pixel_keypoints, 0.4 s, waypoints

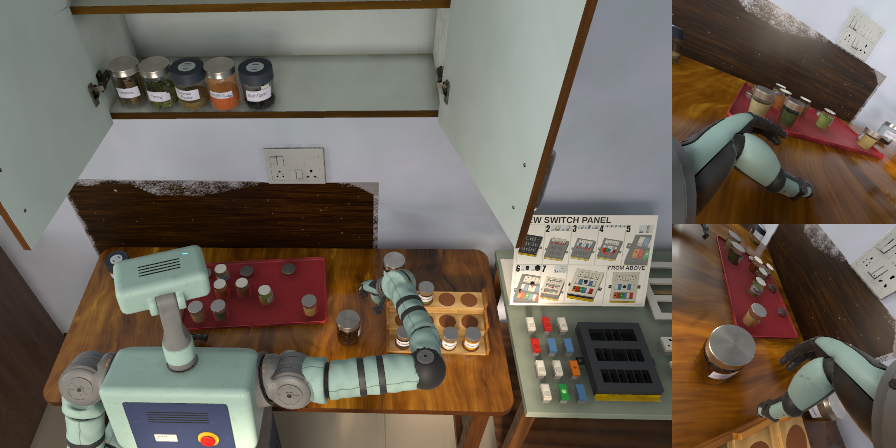R 105 234 1707, 4 69 72, -62 -55 56, 58, tips 13 4 105, 18 74 105, 3 75 106. L -399 380 1750, 93 6 37, 22 70 -68, 66, tips 13 0 105, 18 -79 106, 3 -78 105. Base. Camera 2267, -4 -69 -73

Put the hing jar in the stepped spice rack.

R516568512529609520504602504t500499500i500499500m500499500 L329685500370704498368665502i500500500m500500500 B500500500
